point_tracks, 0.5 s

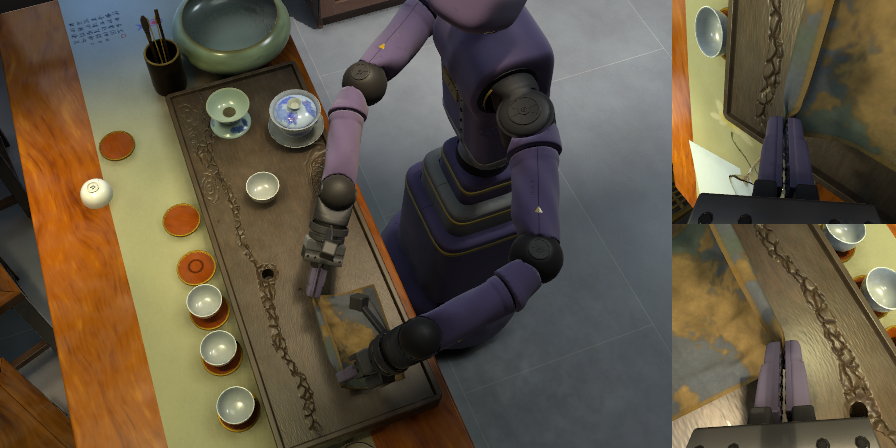R -39 117 1337, -23 96 17, -96 -19 -22, 2. L 17 253 1258, -62 45 64, 72 -1 70, 2. Camera 1287, 0 -49 -87
0: (328.6, 224.0, 1.316)
1: (319.1, 289.9, 1.339)
2: (306.9, 287.7, 1.334)
10: (393.3, 350.3, 1.181)
11: (349.8, 373.7, 1.266)
12: (340.3, 375.6, 1.250)

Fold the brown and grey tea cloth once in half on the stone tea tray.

0: (359.9, 216.1, 1.310)
1: (353.4, 280.4, 1.346)
2: (342.1, 279.2, 1.341)
10: (422.9, 341.0, 1.182)
11: (380.8, 366.4, 1.269)
12: (372.0, 368.0, 1.256)
